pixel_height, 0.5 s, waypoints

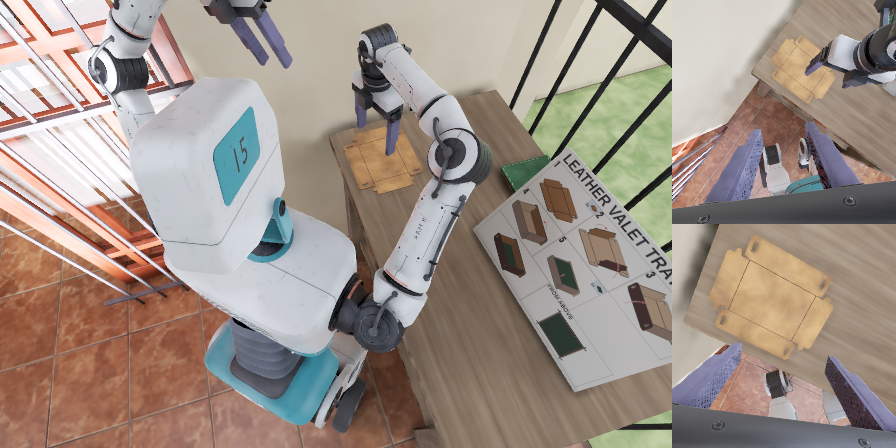R 48 727 659, 0 100 -1, 58 0 -82, 106. L -163 488 665, 29 96 8, 84 -21 -49, 54. Base. Camera 896, -6 87 49, 100 7 0

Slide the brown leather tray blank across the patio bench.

R383143070501535500500 L287090331493554525490 B500500500
